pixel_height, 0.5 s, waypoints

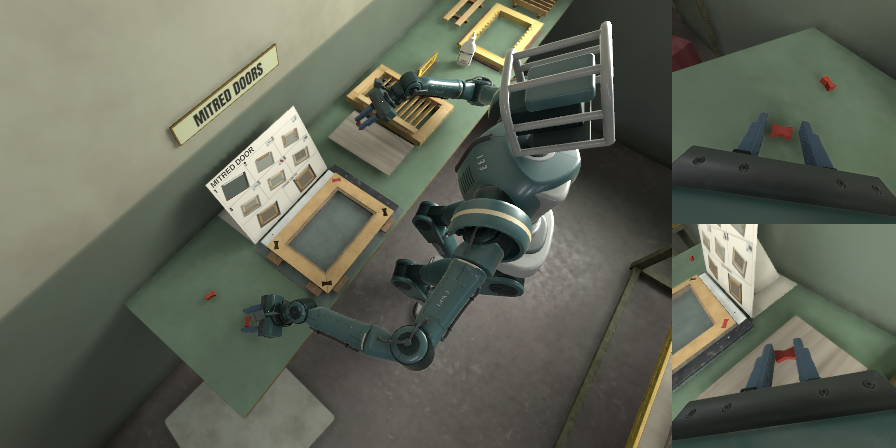R 98 1034 907, -75 60 -26, -33 0 94, 27. L -244 1106 232, -81 58 0, 0 0 100, 44. Base. Camera 1131, 1 90 44, 100 -1 0

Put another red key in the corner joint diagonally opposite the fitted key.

R359122097500500500473 L247320020500500500460 B500500500
